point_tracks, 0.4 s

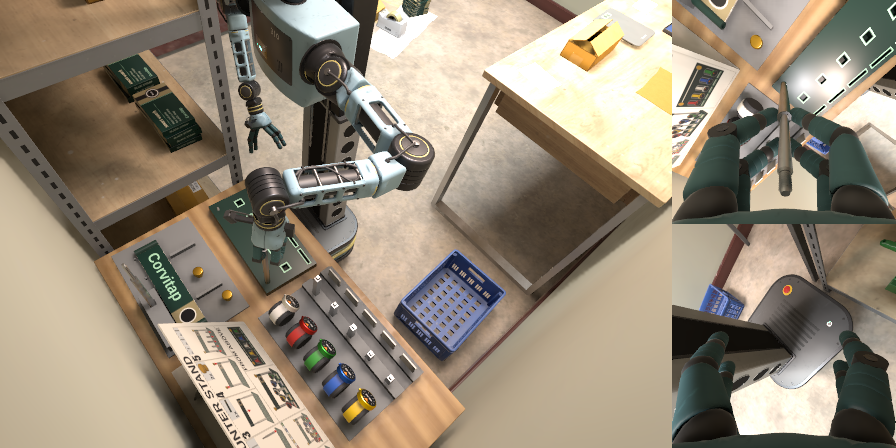R -272 -306 1679, 23 88 42, -92 5 40, 112, tips 19 -66 131, 19 66 131, -19 66 131, -19 -66 131. L -139 60 929, -9 52 85, 19 -83 53, 9, tips 19 13 130, 19 -13 130, -19 -6 128, -19 6 128. Base. Camera 1880, 9 -52 -85
0: (256.9, 115.7, 1.629)
1: (280.6, 143.5, 1.653)
2: (252.3, 147.7, 1.705)
3: (0.019, -0.066, 0.131)
4: (0.019, 0.066, 0.131)
5: (-0.019, 0.066, 0.131)
6: (-0.019, -0.066, 0.131)
10: (268.8, 221.7, 0.827)
11: (273.0, 244.6, 0.937)
12: (269.4, 256.1, 0.921)
13: (0.019, 0.013, 0.130)
14: (0.019, -0.013, 0.130)
15: (-0.019, -0.006, 0.128)
16: (-0.019, 0.006, 0.128)
base: (0.000, 0.000, 0.000)

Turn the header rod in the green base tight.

0: (257.0, 115.7, 1.629)
1: (280.7, 143.5, 1.653)
2: (252.3, 147.7, 1.705)
10: (261.5, 227.4, 0.818)
11: (269.4, 254.8, 0.922)
12: (260.3, 256.9, 0.918)
13: (0.019, 0.004, 0.126)
14: (0.019, 0.000, 0.124)
15: (-0.019, 0.003, 0.124)
16: (-0.019, -0.002, 0.124)
